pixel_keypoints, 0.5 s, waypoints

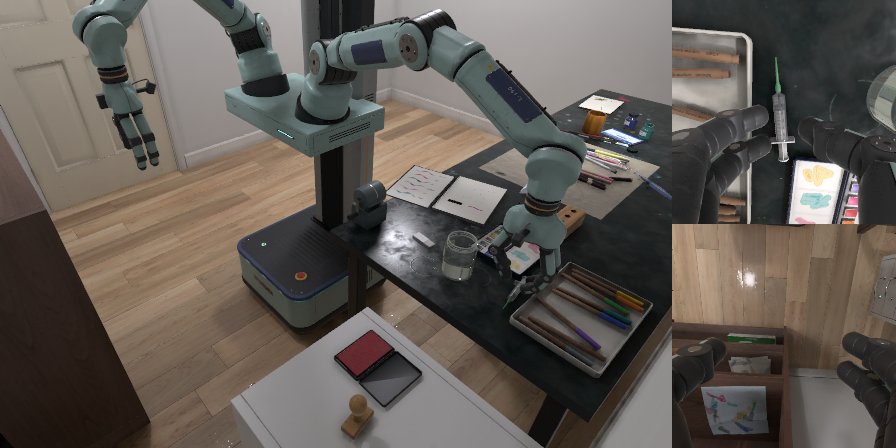R -499 -184 1083, 1 81 59, 65 44 -61, 107, tips 0 -66 177, 15 64 178, -15 64 178. L 391 113 926, 1 81 59, -75 -38 54, 26, tips 0 25 176, 15 -23 178, -15 -23 178. Camera 1443, -1 -81 -59

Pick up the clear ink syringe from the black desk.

R288320500292376502312404498t500500500i500500500m500500500 L689531524665587523687603520t500499500i500500500m500500500
